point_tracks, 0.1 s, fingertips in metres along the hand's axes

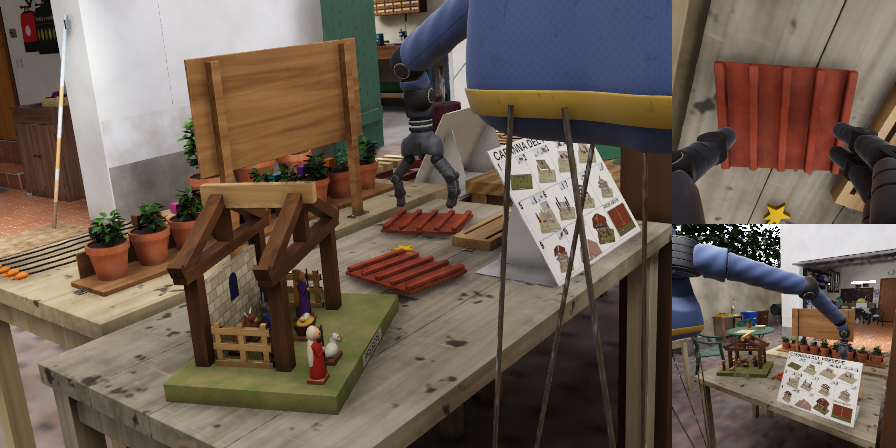R 231 -64 1955, 10 97 24, 92 1 -40, 111, tips 0 -68 176, 15 66 178, -15 66 178. Base. Camera 554, -9 -96 -26
0: (421.7, 152.1, 1.927)
1: (400.7, 198.4, 1.982)
2: (449.9, 198.1, 1.929)
3 thumb: (0.000, -0.068, 0.176)
4 index: (0.015, 0.066, 0.178)
5 middle: (-0.015, 0.066, 0.178)
base: (0.000, 0.000, 0.000)

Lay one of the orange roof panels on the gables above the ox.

0: (421.5, 154.5, 1.930)
1: (400.4, 200.4, 1.987)
2: (449.8, 200.4, 1.934)
5 middle: (-0.015, 0.067, 0.178)
